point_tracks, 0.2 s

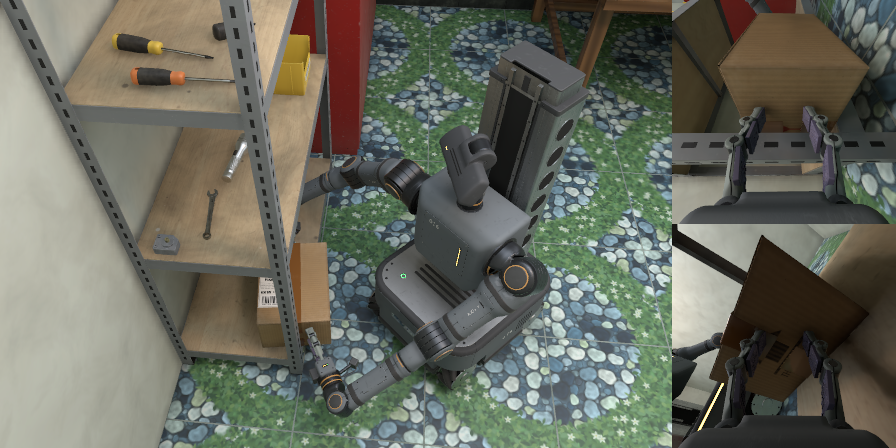R -167 98 2028, 5 79 -61, -46 56 68, 53. L -75 347 1815, -38 -70 60, 6 63 77, 54. Camera 1812, -2 -63 -78
0: (285.9, 224.1, 2.101)
1: (290.3, 246.1, 2.002)
2: (281.6, 257.5, 2.053)
10: (325.2, 370.4, 1.743)
11: (311.5, 342.7, 1.843)
12: (309.4, 331.0, 1.786)

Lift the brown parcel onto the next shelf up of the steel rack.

0: (285.5, 225.2, 2.089)
1: (290.5, 247.5, 1.992)
2: (282.2, 258.5, 2.039)
10: (323.9, 365.8, 1.744)
11: (310.0, 338.0, 1.843)
12: (308.0, 326.9, 1.789)
